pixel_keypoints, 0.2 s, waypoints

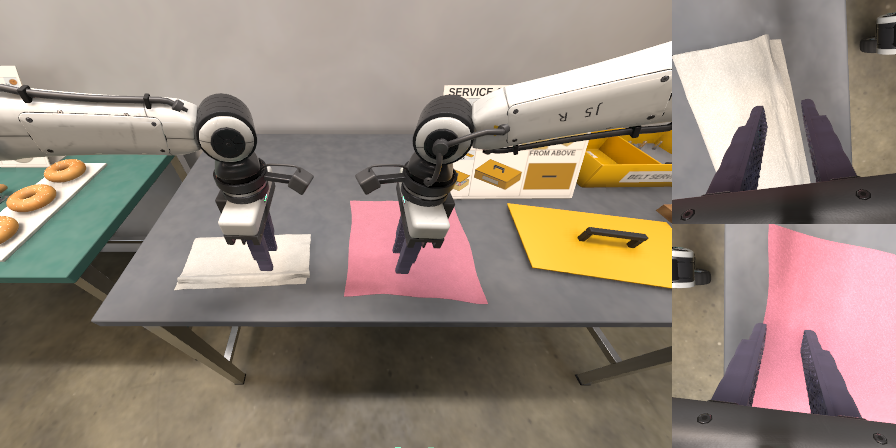R 126 65 477, 1 67 74, 4 -74 67, 35. L -132 61 483, -2 66 75, -1 75 -66, 35. Base. Head 0 48. Camera 503, 0 -67 -74

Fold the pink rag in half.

R611492491594574493588538493 L450486495456567496459532496 B500500500
